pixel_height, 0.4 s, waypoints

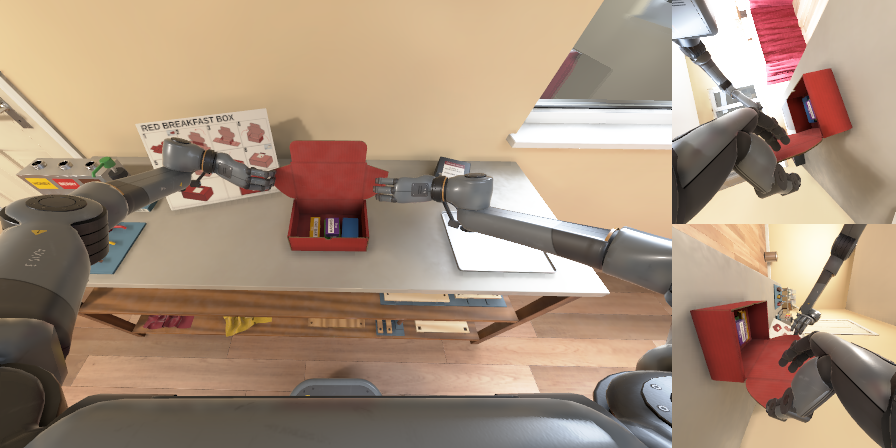R 159 491 502, -30 61 73, -95 -19 -23, 53, tips 17 13 124, 27 81 125, 6 83 125, -16 83 121. L -221 483 562, 61 49 61, -70 -1 71, 45, tips 17 -16 123, 26 -78 125, 6 -78 125, -15 -78 121. Base. Head 0 52. Camera 669, 0 79 62, 100 0 0

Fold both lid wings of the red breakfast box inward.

R391184181514468495496t500504500i500498500m500498500r500497500 L263176186500500500499t500500500i500501500m500500500r500500500
